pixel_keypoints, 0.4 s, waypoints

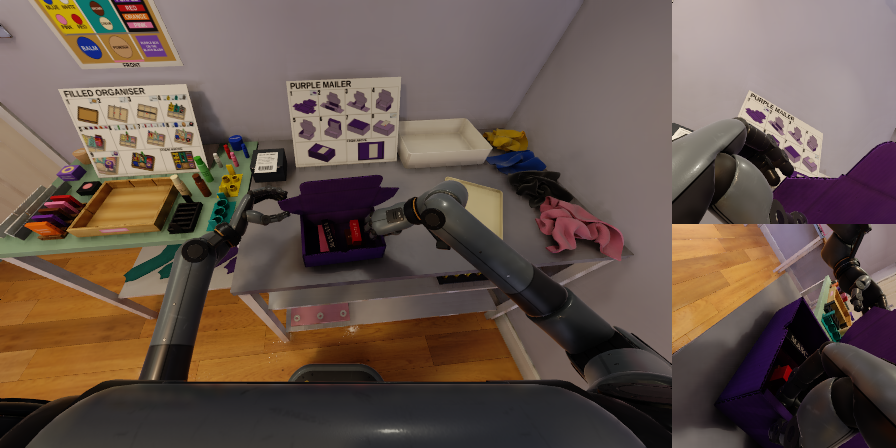R 124 30 645, -3 30 95, -100 5 -5, 3, tips 15 34 123, 24 53 123, 6 54 123, -13 56 120. L -139 -51 584, 93 -10 36, 21 94 -28, 37, tips 17 -20 123, 26 -73 125, 6 -73 124, -15 -74 121. Base. Head 0 53. Camera 591, 0 -61 -79

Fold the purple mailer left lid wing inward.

R552497510544516507539516508t505537482i498481490m500486492r500495499 L396475502448482504445457500t500495500i500505500m500505500r500505500 B500500500
